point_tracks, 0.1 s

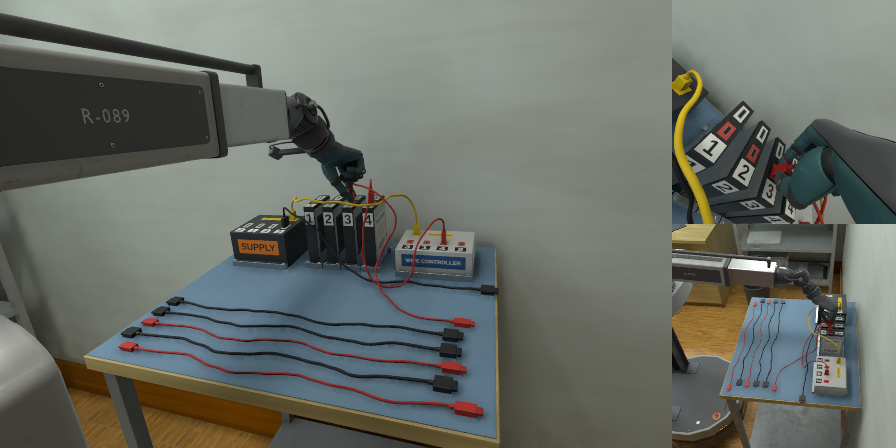R 30 -64 890, 36 89 27, 43 -41 80, 0, tips 12 41 120, 15 64 122, 7 32 70, -8 29 65, -17 31 56. Base. Camera 386, -9 -95 -31
0: (328.9, 143.5, 0.858)
1: (346.6, 196.1, 0.882)
2: (350.3, 192.9, 0.898)
3: (0.012, 0.041, 0.120)
4: (0.015, 0.064, 0.122)
5: (0.007, 0.032, 0.070)
6: (-0.008, 0.029, 0.065)
7: (-0.017, 0.031, 0.056)
base: (0.000, 0.000, 0.000)

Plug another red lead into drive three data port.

0: (330.0, 147.2, 0.861)
1: (347.3, 199.6, 0.884)
2: (351.0, 196.5, 0.900)
3: (0.020, 0.071, 0.102)
4: (0.022, 0.028, 0.106)
6: (-0.009, 0.029, 0.063)
7: (-0.016, 0.031, 0.057)
